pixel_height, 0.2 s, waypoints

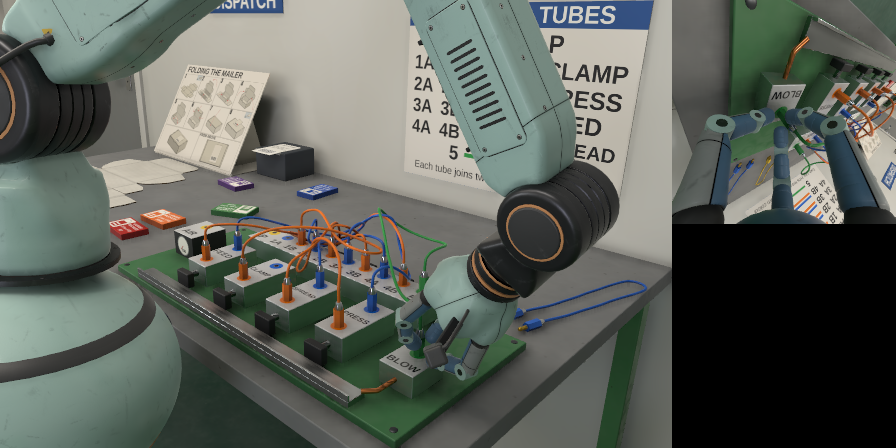R 104 352 583, -31 79 53, -39 -61 68, 15, tips 0 -21 145, 12 3 145, -13 3 145. Base. Camera 406, 0 34 94, 100 0 0

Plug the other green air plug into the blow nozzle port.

R428336061499500499504t500501500i505504501m496503501 B500500500
